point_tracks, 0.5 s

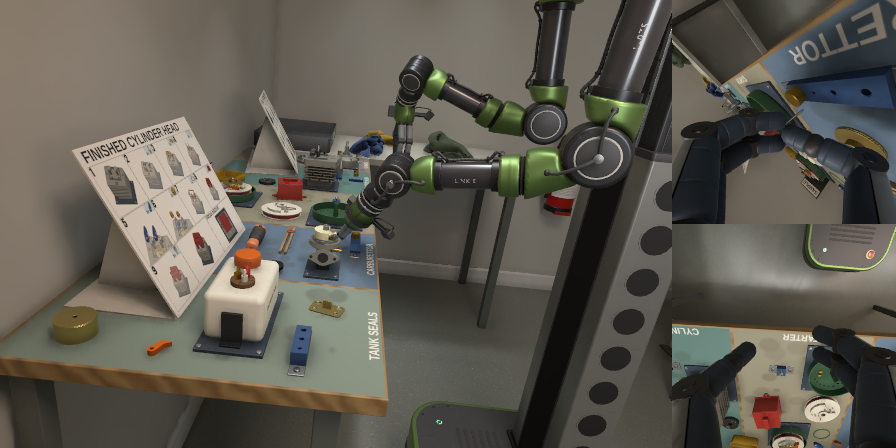R 184 -210 1354, -9 93 35, 10 35 -93, 55, tips 0 -36 146, 12 35 147, -12 36 147. L 47 -1 1113, -10 22 97, -71 66 -22, 0, tips 0 7 129, 12 -7 131, -12 -6 130. Base. Camera 426, 9 -94 -34
0: (403.4, 110.0, 1.313)
1: (394.8, 149.0, 1.389)
2: (400.6, 154.3, 1.319)
3: (0.000, -0.036, 0.146)
4: (0.012, 0.035, 0.147)
5: (-0.012, 0.036, 0.147)
10: (362.2, 210.5, 0.997)
11: (351.7, 225.5, 1.111)
12: (357.5, 220.0, 1.116)
13: (0.000, 0.007, 0.129)
14: (0.012, -0.007, 0.131)
15: (-0.012, -0.006, 0.130)
base: (0.000, 0.000, 0.000)

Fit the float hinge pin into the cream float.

0: (403.4, 110.0, 1.313)
1: (394.8, 148.9, 1.389)
2: (400.7, 154.3, 1.319)
3: (0.000, -0.037, 0.146)
5: (-0.012, 0.035, 0.147)
10: (366.2, 183.7, 0.964)
11: (354.1, 203.2, 1.077)
12: (359.2, 197.0, 1.083)
13: (0.000, 0.007, 0.128)
14: (0.012, -0.006, 0.130)
